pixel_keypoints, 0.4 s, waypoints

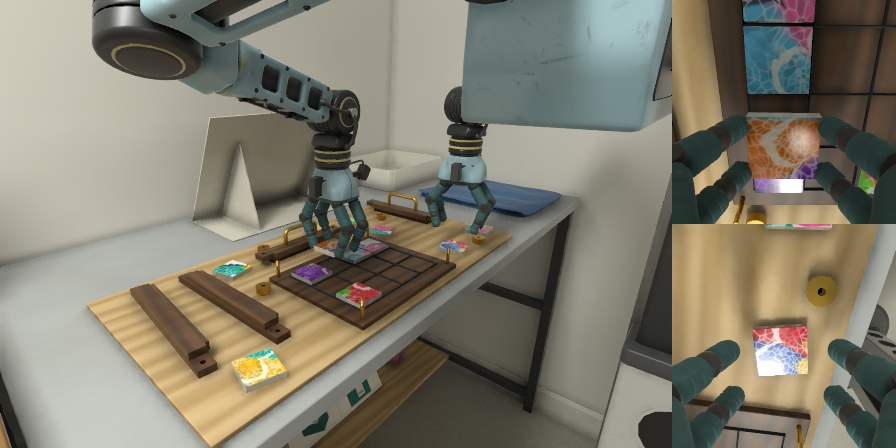R 242 -6 787, 1 94 34, 83 18 -53, 58, tips 19 -37 131, 19 37 131, -19 37 131, -19 -37 131. L -4 32 695, 1 94 33, 72 22 -65, 44, tips 19 30 131, 19 -31 131, -19 -31 131, -19 30 131. Base. Camera 332, -1 -94 -34

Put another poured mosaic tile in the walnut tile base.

R626405499600489501642500497t500500500i500500500m500500500r500500500 L496440516506543525487532510t500488497i500521495m500519495r500482495 B500500500
